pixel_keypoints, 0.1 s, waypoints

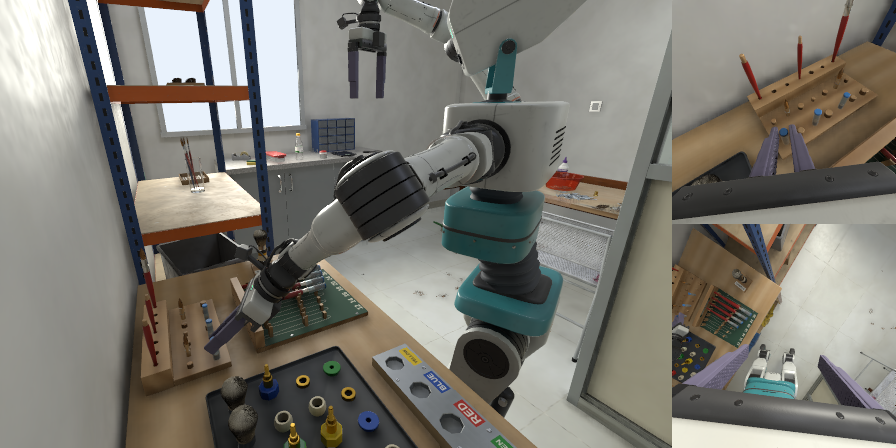R 94 -386 995, 2 94 34, 62 -28 73, 128. L -251 244 691, -69 69 22, -4 -34 94, 20. Base. Camera 1316, -2 -94 -34

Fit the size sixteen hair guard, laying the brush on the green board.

R531238501 L415619500381669487377679514 B500500500
